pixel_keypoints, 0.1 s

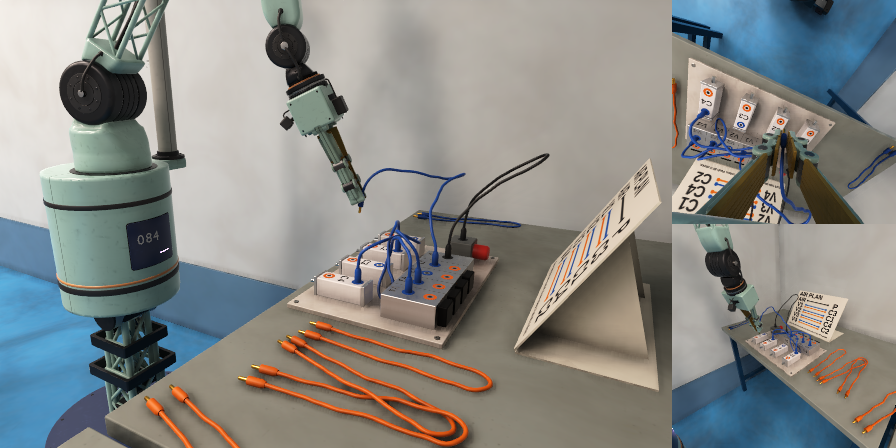R 43 -71 1071, 42 88 22, 19 -32 93, 11. Base. Camera 1208, 0 -96 -29

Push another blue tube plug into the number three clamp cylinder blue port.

R498386453523461455524458446 B500500500
